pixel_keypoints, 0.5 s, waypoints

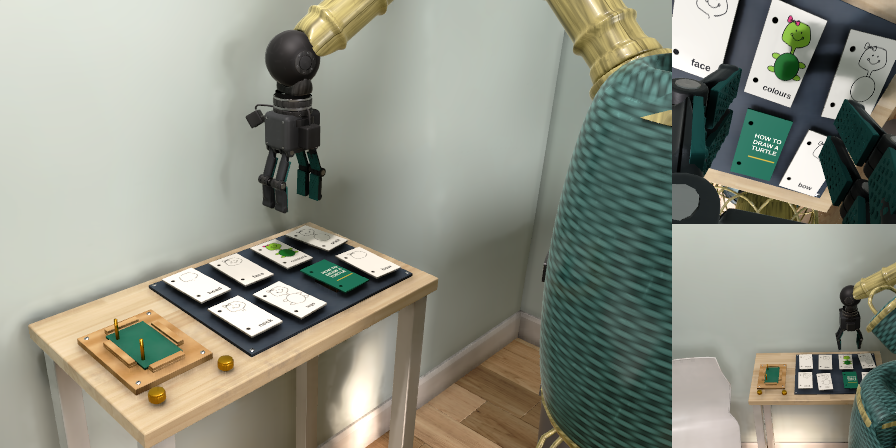R -74 -50 1160, -3 92 40, 66 -28 69, 70. Camera 551, 3 -92 -40

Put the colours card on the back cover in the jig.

R446417533426523534464503530
